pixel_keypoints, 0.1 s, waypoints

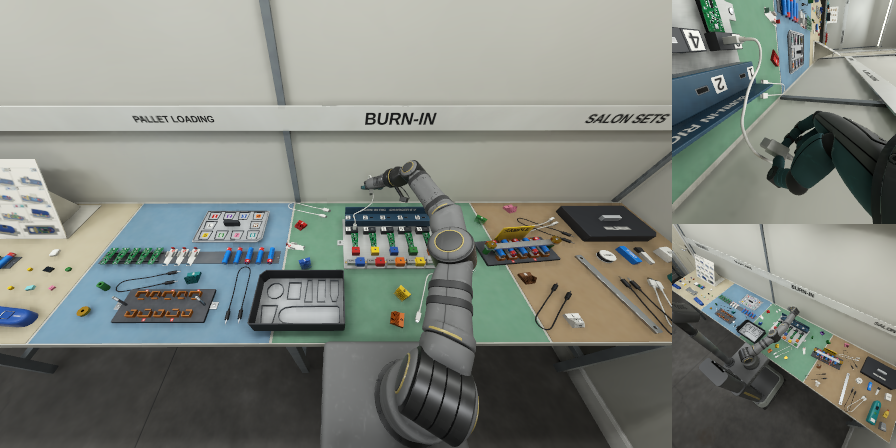R 138 -144 897, -1 2 100, -100 0 -1, 4, tips 15 26 90, 16 49 91, 6 38 53. Base. Head 0 48. Camera 698, 0 -67 -74

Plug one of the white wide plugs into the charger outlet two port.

R541450473536457476533457476t502514493i502486492m500500500 B500500500 E498501
